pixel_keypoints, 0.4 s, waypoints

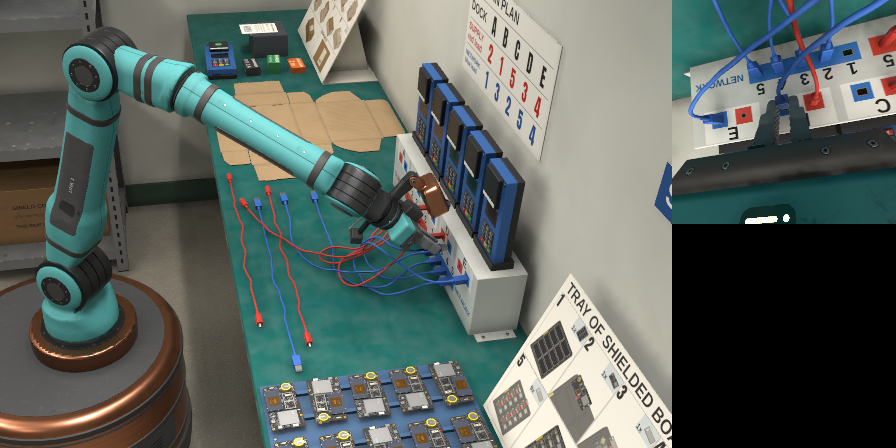R 191 41 1673, 71 46 53, -22 -57 80, 14. Base. Camera 1098, 3 -82 -57

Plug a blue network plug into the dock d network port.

R564486502606532506602524499 B500500500
